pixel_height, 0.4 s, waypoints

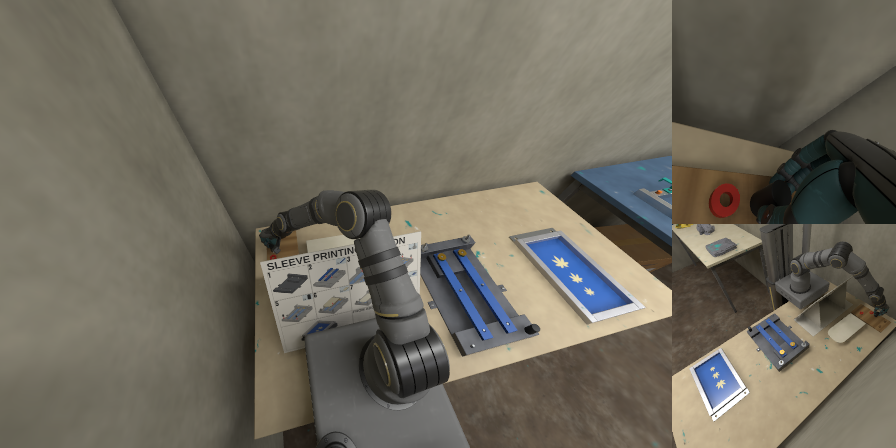R -241 704 477, 0 100 0, -89 0 45, 16, tips 12 23 104, 17 52 106, 4 50 105. Base. Camera 737, 0 77 64, 100 0 0

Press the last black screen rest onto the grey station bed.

R276233075501500499485t500508498i500495499m500497499 B500500500
